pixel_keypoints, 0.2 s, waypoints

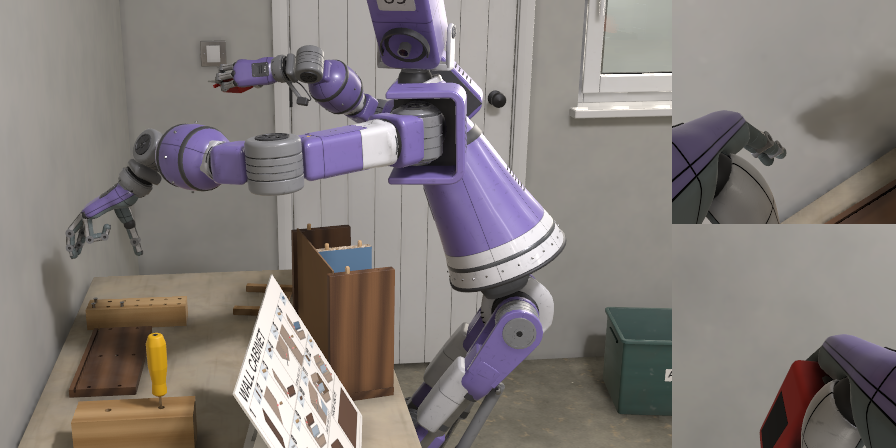R -254 -337 2258, -55 11 83, -83 0 -55, 33, tips -4 21 121, 21 65 124, 3 74 126, -16 67 122. L -436 50 1748, -2 96 29, 100 0 8, 96, tips 15 12 123, 24 -104 125, 7 -107 126, -10 -40 66. Base. Camera 791, -1 -96 -29

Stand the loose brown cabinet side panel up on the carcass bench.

R419275500403294498390293502t515548480i499475489m501482494r503494498 L270483508303573508243574508i500498500m500500500r500500500 B500500500
